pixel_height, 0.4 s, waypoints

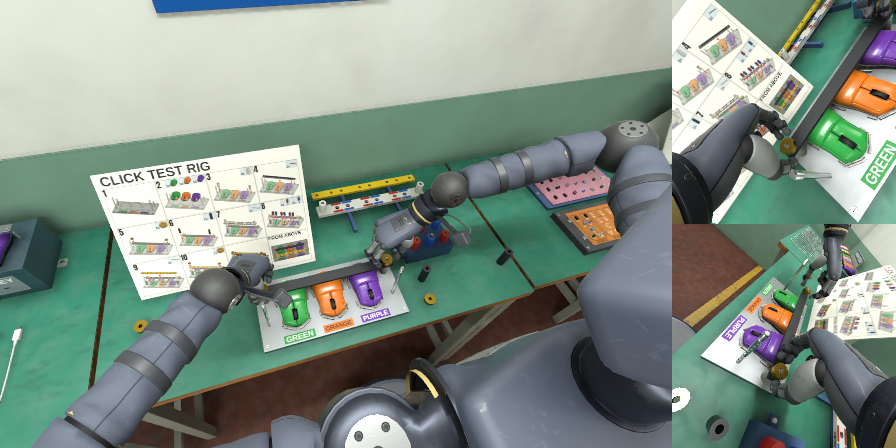R 153 665 408, -1 100 -1, -96 -1 -29, 35, tips 15 22 124, 24 72 125, 6 72 125, -10 40 66, -21 39 60. L -134 667 323, 0 100 0, -16 0 -99, 36, tips 15 -21 125, 24 -72 125, 6 -72 125, -10 -40 66, -22 -39 60. Base. Camera 742, 4 79 61, 100 -5 0

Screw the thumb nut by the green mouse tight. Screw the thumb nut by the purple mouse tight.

R386257075501500499489t500506500i500493500m500493500r500500500l500500500 L261288074500486499487t500492500i500507500m500507500r500500499l500500500 B500500500
